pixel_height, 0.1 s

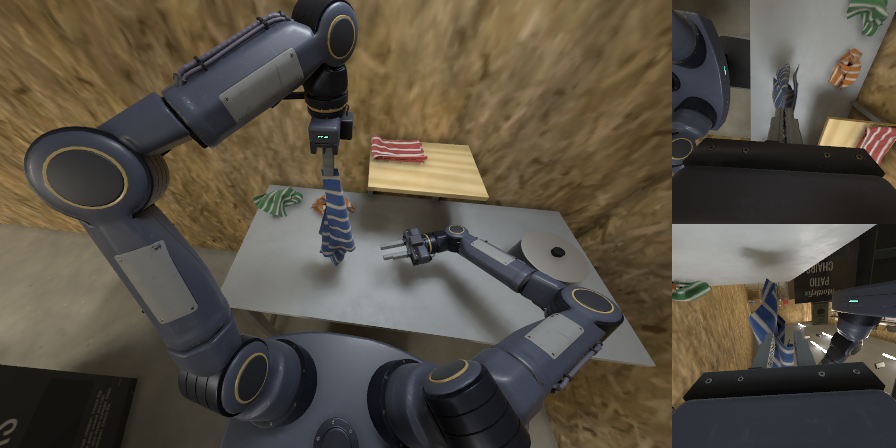R 161 629 375, -98 17 -12, 12 0 -99, 27. L -15 300 381, 0 100 0, 9 0 100, 2. Base. Head 8 52. Camera 791, 0 79 61, 100 0 0

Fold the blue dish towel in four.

R385251161 L329170489500520500498 B500500500 E499500
